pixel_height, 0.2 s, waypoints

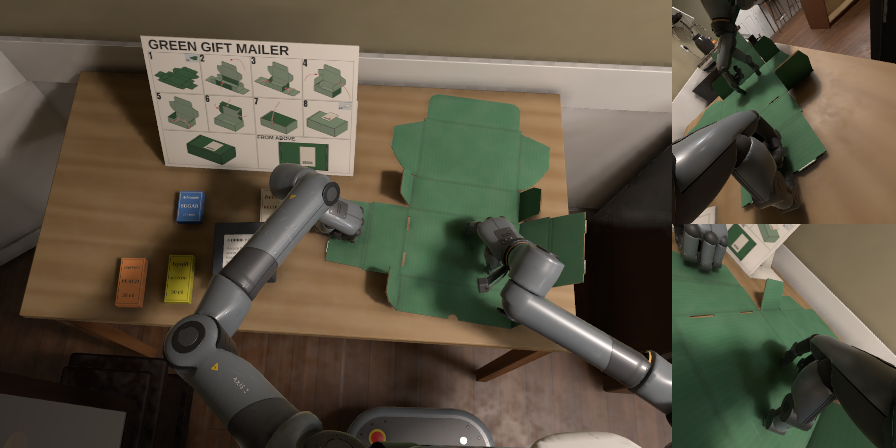R 285 1195 383, -1 100 0, -26 -1 97, 46, tips 17 4 123, 27 89 125, 6 44 75, -13 40 66. L -9 1211 419, -8 100 0, -98 -8 16, 3, tips 18 -19 108, 23 -32 83, 6 -44 75, -13 -40 67. Base. Camera 1213, -1 94 35, 100 2 0

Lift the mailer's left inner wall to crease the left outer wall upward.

R480252001501501500485t505510501i500499500m500500500r500500500 L342233013502501512498t500498499i500499501m500500499r500500500 B500500500
